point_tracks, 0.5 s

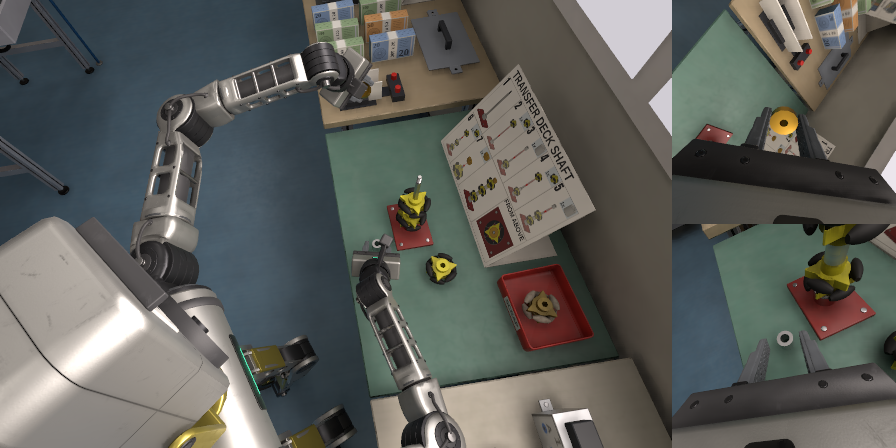R 106 59 977, 13 -39 91, 99 6 -12, 42. L 62 -314 880, 43 -10 90, 57 -74 -36, 35. Base. Camera 958, -8 -44 -89
0: (374.4, 268.9, 0.868)
1: (364.0, 245.0, 0.981)
2: (388.1, 246.6, 0.974)
10: (339.9, 75.7, 0.773)
11: (368.6, 78.4, 0.870)
12: (354.6, 98.8, 0.890)
base: (0.000, 0.000, 0.000)

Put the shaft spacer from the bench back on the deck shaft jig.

0: (374.6, 265.5, 0.903)
1: (364.9, 242.9, 1.016)
2: (387.3, 244.4, 1.009)
10: (339.8, 75.6, 0.772)
11: (367.2, 80.3, 0.872)
12: (355.8, 96.9, 0.888)
